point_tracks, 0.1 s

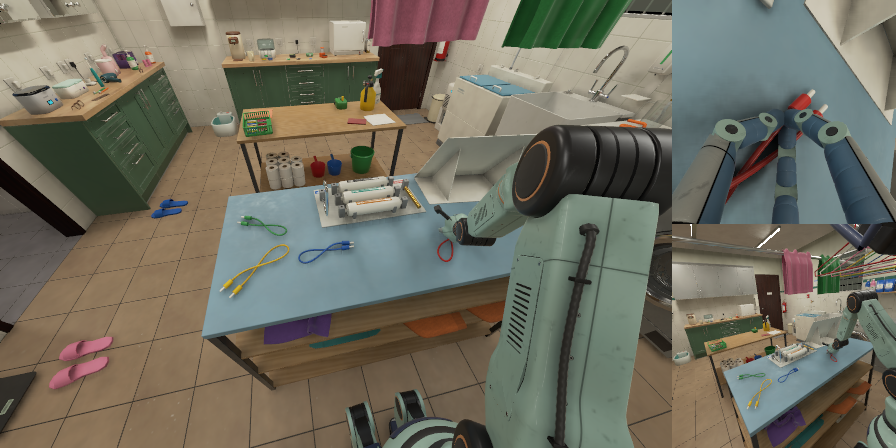R 418 9 818, 24 -4 97, 93 -28 -24, 1, tips 0 -7 147, 5 4 148, -8 8 148. Base. Head -12 46. Camera 609, 0 -70 -72
0: (459.2, 227.6, 0.702)
1: (446.5, 226.3, 0.821)
2: (452.5, 224.8, 0.816)
3: (0.000, -0.007, 0.147)
4: (0.005, 0.004, 0.148)
5: (-0.008, 0.008, 0.148)
base: (0.000, 0.000, 0.000)
head: (-0.201, 0.800)

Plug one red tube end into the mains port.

0: (459.6, 226.8, 0.700)
1: (446.9, 225.7, 0.818)
2: (452.7, 224.2, 0.814)
3: (0.000, 0.002, 0.143)
4: (-0.004, -0.002, 0.142)
5: (0.002, -0.002, 0.142)
